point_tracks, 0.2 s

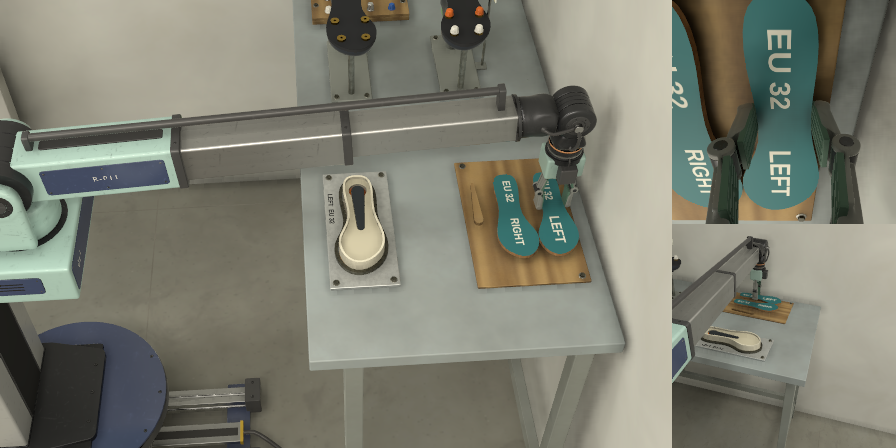R 420 -48 1853, 2 65 76, 99 -9 5, 42. Base. Camera 2212, -2 -65 -76
0: (561.9, 154.4, 1.762)
1: (536.0, 199.5, 1.851)
2: (567.4, 196.7, 1.854)
base: (0.000, 0.000, 0.000)

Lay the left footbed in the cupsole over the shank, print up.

0: (561.7, 148.7, 1.750)
1: (537.1, 194.2, 1.840)
2: (565.7, 191.7, 1.843)
